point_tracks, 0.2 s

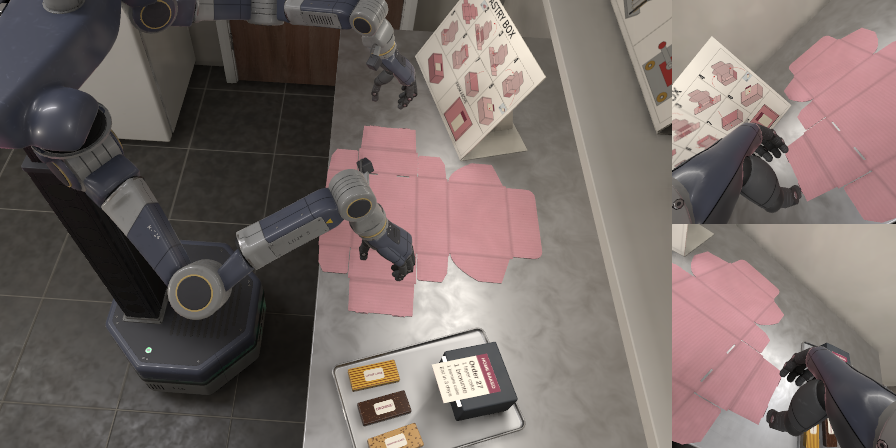R 90 70 1125, -23 52 82, 97 20 15, 50, tips 15 14 125, 21 79 126, 4 79 125, -12 80 122, -27 82 110. L 131 -307 1378, -24 53 82, -97 -20 -15, 50, tips 15 -14 124, 21 -79 125, 4 -79 125, -12 -80 122, -28 -82 109. Base. Camera 1130, 2 -55 -83
0: (399.0, 226.9, 1.027)
1: (362.8, 254.3, 1.120)
2: (396.1, 260.8, 1.131)
3: (0.015, 0.014, 0.125)
4: (0.021, 0.079, 0.126)
5: (0.004, 0.079, 0.125)
6: (-0.012, 0.080, 0.122)
7: (-0.027, 0.082, 0.110)
10: (404.3, 61.9, 1.280)
11: (374.4, 95.6, 1.372)
12: (401.4, 102.1, 1.383)
13: (0.015, -0.014, 0.124)
14: (0.021, -0.079, 0.125)
15: (0.004, -0.079, 0.125)
16: (-0.012, -0.080, 0.122)
17: (-0.028, -0.082, 0.109)
base: (0.000, 0.000, 0.000)

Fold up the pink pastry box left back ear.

0: (423.7, 233.3, 1.043)
1: (384.9, 259.3, 1.136)
2: (417.3, 266.3, 1.147)
6: (-0.013, 0.080, 0.122)
10: (424.7, 70.3, 1.294)
11: (392.9, 102.5, 1.386)
12: (419.5, 109.4, 1.397)
14: (0.021, -0.080, 0.126)
